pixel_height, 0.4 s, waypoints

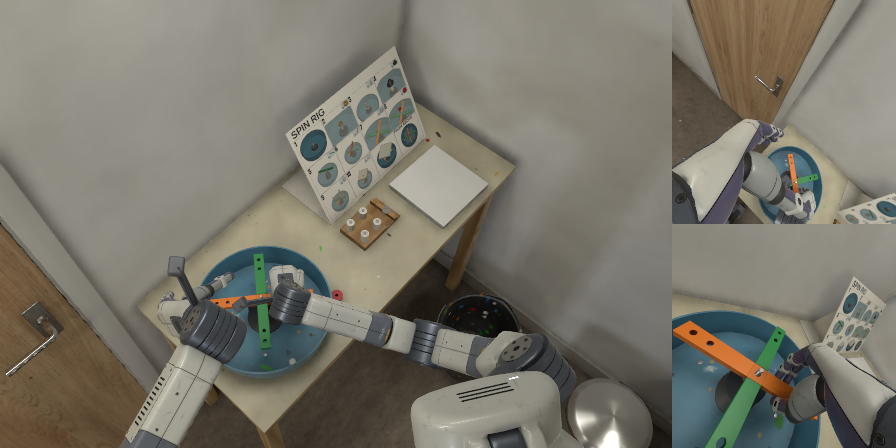R -130 1355 631, -6 100 2, -13 -2 99, 22, tips 15 27 125, 24 64 126, 7 65 126, -10 43 56, -22 41 51. L -234 978 469, 17 63 76, 89 -42 15, 96, tips 15 12 123, 21 -106 124, 4 -106 125, -13 -107 122, -28 -104 102. Camera 1470, 0 85 52, 100 0 0

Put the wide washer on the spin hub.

R278289146500500500511t500496500i500506500m500507500r500498507l501498506 L198288493
